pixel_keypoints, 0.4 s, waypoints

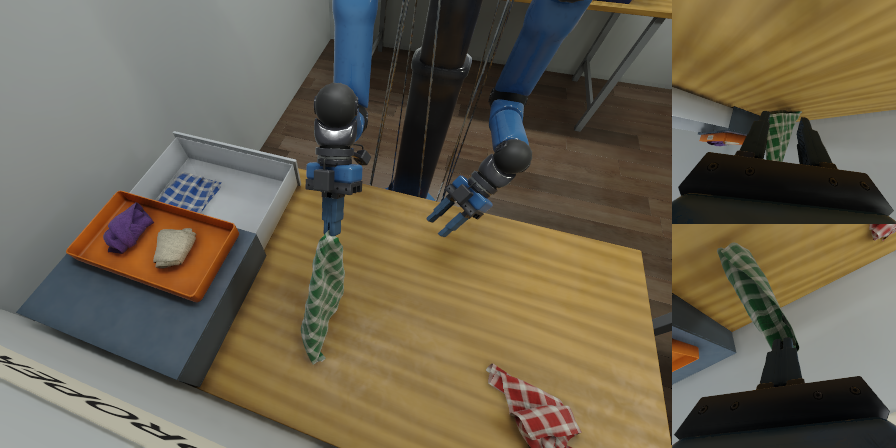R -7 8 636, -3 96 26, 87 16 -47, 2. L 257 2 825, -60 68 43, 42 72 -55, 40. Base. Camera 885, -4 -54 -84

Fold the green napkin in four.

R503355474496455461508456453 L634449506604513504591490495 B500500500
